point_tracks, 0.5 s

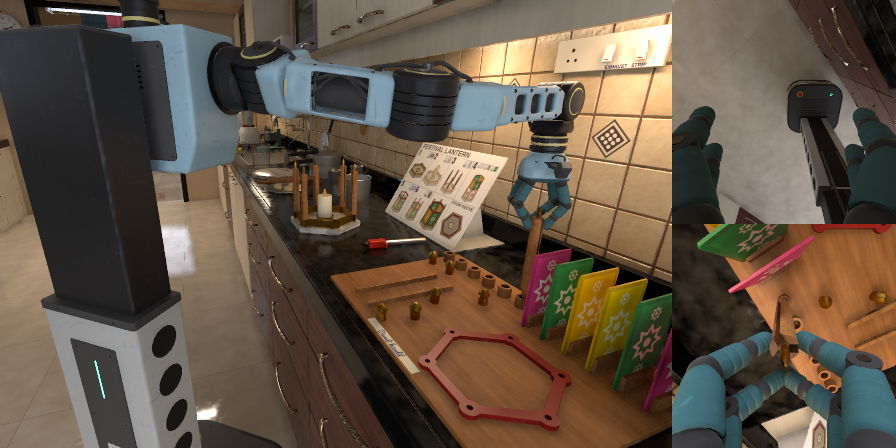R 390 -9 716, 0 95 32, -99 -5 13, 16, tips 18 -16 130, 19 16 131, -19 6 127, -19 -6 127. L -477 -313 1078, -1 95 32, 94 11 -31, 112, tips 19 66 131, 19 -66 131, -19 -66 131, -19 66 131. Base. Camera 415, 1 -95 -32
0: (544.5, 157.4, 0.677)
1: (542.6, 219.1, 0.714)
2: (523.4, 218.2, 0.719)
3: (0.018, -0.016, 0.130)
4: (0.019, 0.016, 0.131)
5: (-0.019, 0.006, 0.127)
6: (-0.019, -0.006, 0.127)
10: (168.1, 73.6, 1.039)
11: (192.1, 117.8, 1.057)
12: (156.2, 116.8, 1.098)
13: (0.019, 0.066, 0.131)
14: (0.019, -0.066, 0.131)
15: (-0.019, -0.066, 0.131)
16: (-0.019, 0.066, 0.131)
base: (0.000, 0.000, 0.000)

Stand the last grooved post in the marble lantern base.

0: (486.3, 133.1, 0.752)
1: (483.8, 190.0, 0.790)
2: (473.9, 189.6, 0.792)
3: (0.018, -0.001, 0.124)
4: (0.019, -0.006, 0.121)
5: (-0.019, -0.006, 0.121)
6: (-0.019, 0.005, 0.121)
10: (167.9, 73.6, 1.039)
11: (192.0, 117.7, 1.057)
12: (156.1, 116.8, 1.098)
